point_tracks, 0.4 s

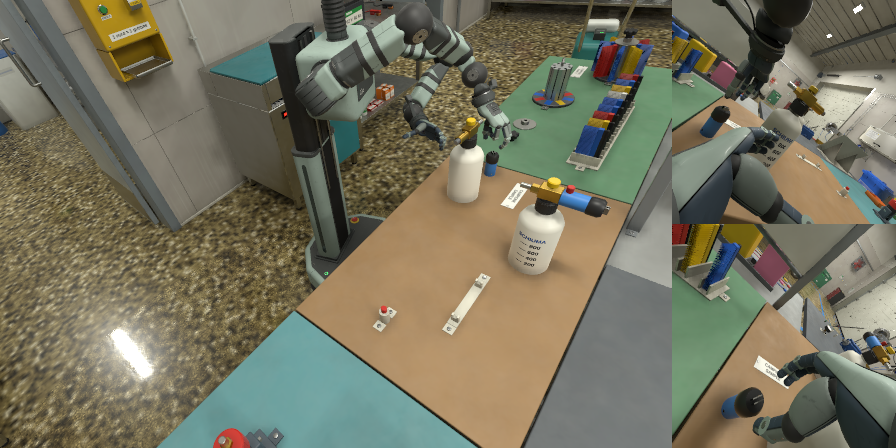R 481 -254 1092, 14 71 69, 51 55 -67, 52, tips 13 7 104, 20 71 105, 5 72 106, -8 34 55. L 275 -266 1145, -49 65 -58, -86 -26 44, 81, tips 13 21 98, 17 -100 98, 3 -99 99, -11 -100 96. Base. Camera 760, -15 -72 -68
0: (500.6, 101.9, 1.010)
1: (484.2, 134.7, 1.116)
2: (503.2, 144.0, 1.068)
3: (0.013, 0.007, 0.104)
4: (0.020, 0.071, 0.105)
5: (0.005, 0.072, 0.106)
6: (-0.008, 0.034, 0.055)
10: (434.0, 121.0, 1.214)
11: (406.4, 136.8, 1.167)
12: (436.9, 141.8, 1.122)
13: (0.013, 0.021, 0.098)
14: (0.017, -0.100, 0.098)
15: (0.003, -0.099, 0.099)
16: (-0.011, -0.100, 0.096)
base: (0.000, 0.000, 0.000)

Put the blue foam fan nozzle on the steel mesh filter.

0: (498.4, 115.4, 1.037)
1: (483.0, 146.4, 1.143)
2: (501.4, 155.6, 1.096)
3: (0.013, 0.008, 0.104)
4: (0.020, 0.070, 0.105)
5: (0.005, 0.071, 0.106)
10: (433.9, 121.1, 1.214)
11: (406.3, 136.9, 1.167)
12: (436.9, 141.9, 1.122)
14: (0.017, -0.099, 0.098)
15: (0.004, -0.099, 0.099)
16: (-0.011, -0.100, 0.097)
